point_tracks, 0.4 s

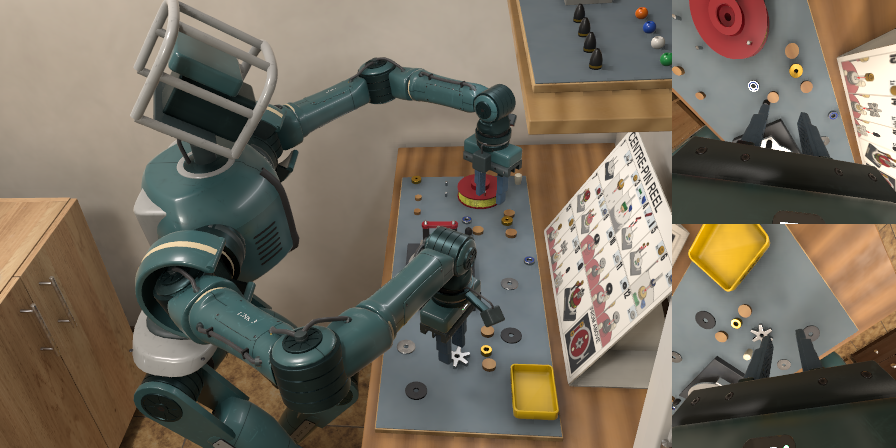R 191 204 1142, 11 79 60, -61 54 -58, 33. L 323 -64 1446, 10 80 60, 67 39 -63, 41. Base. Camera 976, -11 -79 -60
0: (449.9, 293.8, 1.070)
1: (459.0, 336.6, 1.158)
2: (442.5, 357.0, 1.127)
10: (491.8, 142.6, 1.374)
11: (501.7, 197.6, 1.427)
12: (477.9, 187.1, 1.465)
base: (0.000, 0.000, 0.000)

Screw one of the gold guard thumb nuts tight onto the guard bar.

0: (450.1, 293.9, 1.070)
1: (459.1, 336.6, 1.157)
2: (442.7, 357.1, 1.127)
10: (509.0, 154.3, 1.418)
11: (520.7, 204.7, 1.477)
12: (492.9, 199.1, 1.503)
